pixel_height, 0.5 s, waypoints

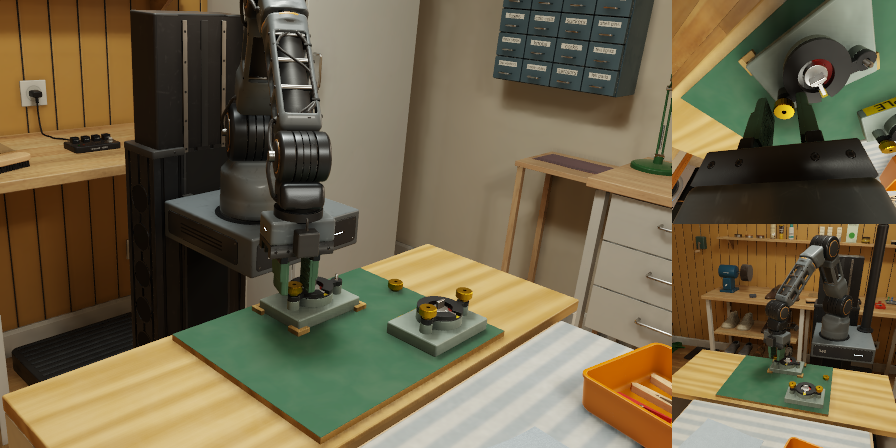R -35 409 892, -1 100 0, 92 1 39, 30. Base. Camera 482, 2 33 94, 100 -6 0

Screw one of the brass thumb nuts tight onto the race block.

R293280074501363499500 B500500500
